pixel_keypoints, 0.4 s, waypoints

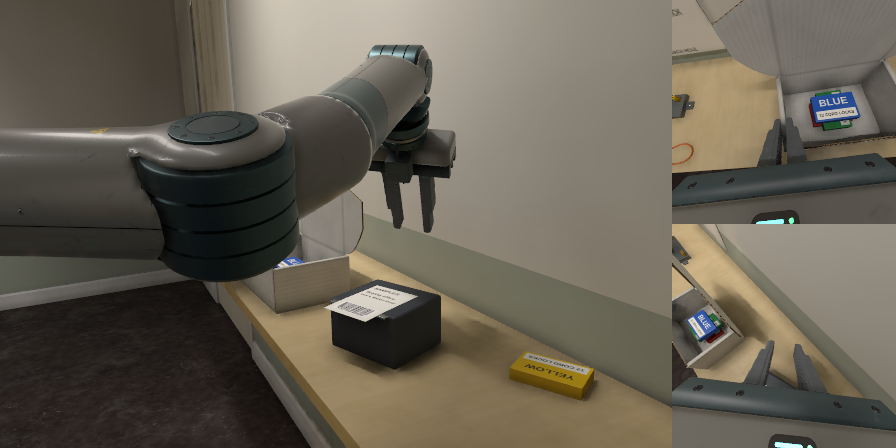R 121 -6 800, 18 67 72, 93 13 -36, 36. L -167 41 1066, 55 71 44, 46 18 -87, 8. Base. Camera 336, -4 -98 -21

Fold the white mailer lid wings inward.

R581418506567498506602503509 L395479438435546445431542438 B500500500
